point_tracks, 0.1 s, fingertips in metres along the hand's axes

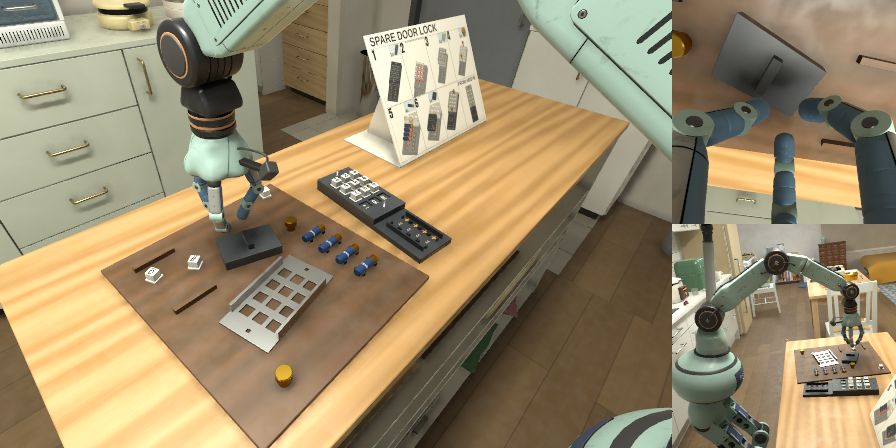R -173 -13 610, -5 77 64, -86 29 -42, 27, tips 0 -22 147, 19 11 147, -18 11 147. Base. Camera 467, 4 -77 -63
0: (216.4, 147.8, 0.534)
1: (241.5, 210.7, 0.620)
2: (212.7, 218.8, 0.600)
3 thumb: (0.000, -0.022, 0.147)
4 index: (0.019, 0.011, 0.147)
5 middle: (-0.018, 0.011, 0.147)
base: (0.000, 0.000, 0.000)

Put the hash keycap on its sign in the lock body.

0: (180.6, 162.0, 0.517)
1: (212.1, 225.1, 0.602)
2: (181.6, 233.5, 0.584)
3 thumb: (0.000, -0.021, 0.147)
5 middle: (-0.019, 0.011, 0.147)
